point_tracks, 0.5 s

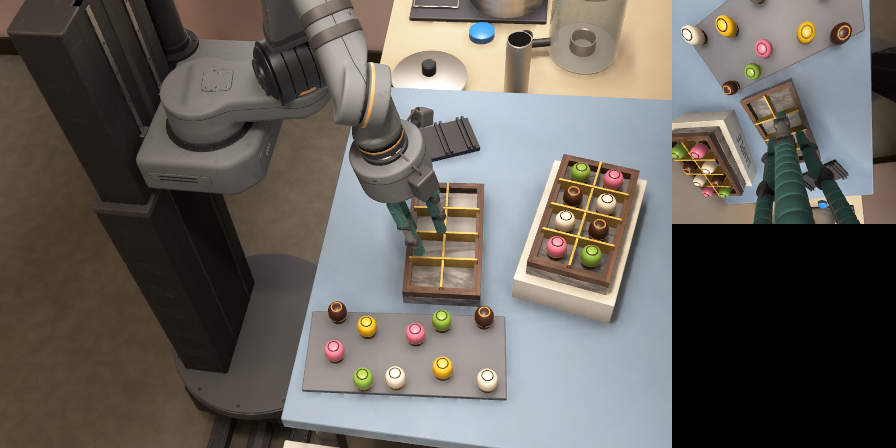R 128 12 1218, 33 57 76, -92 36 13, 38. Base. Camera 1947, -12 -59 -80
0: (399.8, 181.9, 1.127)
1: (439.9, 224.1, 1.214)
2: (403.2, 238.0, 1.222)
base: (0.000, 0.000, 0.000)

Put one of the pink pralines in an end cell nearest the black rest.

0: (368.3, 222.4, 1.105)
1: (432.2, 262.1, 1.164)
2: (397.4, 274.4, 1.191)
